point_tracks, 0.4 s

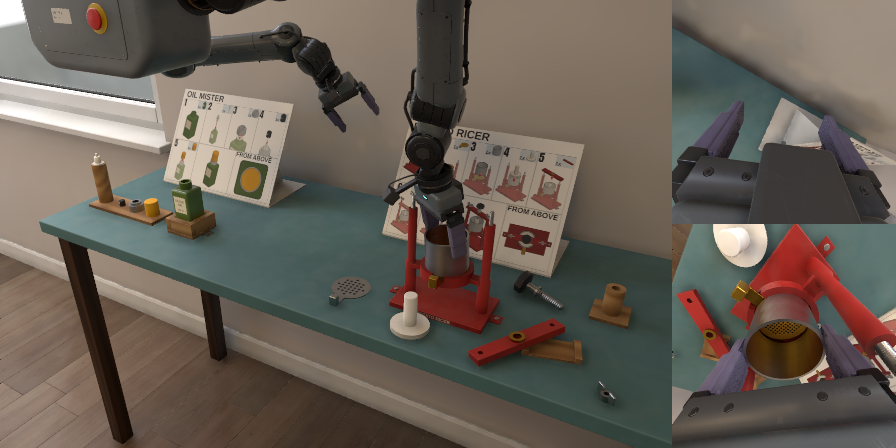R 213 30 1113, 24 82 51, -36 -41 84, 86. L 60 -283 1520, 56 60 57, 83 -36 -43, 94. Base. Camera 1549, -2 -89 -45
0: (435.1, 185.4, 1.051)
1: (459.3, 250.5, 1.069)
2: (430.8, 227.0, 1.157)
10: (332.3, 83.4, 1.452)
11: (376.1, 107.1, 1.496)
12: (339.9, 126.1, 1.545)
base: (0.000, 0.000, 0.000)

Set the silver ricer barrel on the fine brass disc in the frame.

0: (441.6, 185.3, 1.053)
1: (462.2, 249.6, 1.077)
2: (431.0, 229.5, 1.153)
